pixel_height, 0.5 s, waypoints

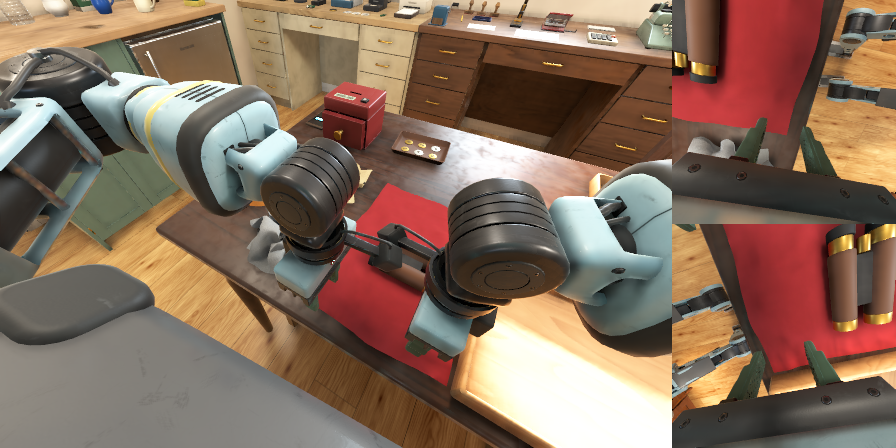R 122 363 115, -1 100 0, 53 0 85, 54. L -22 364 174, 0 100 0, -53 0 -85, 45. Base. Head 25 50. Camera 425, 0 77 64, 100 0 0

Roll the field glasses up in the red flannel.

R425350057500500500491 L326290055500500500500
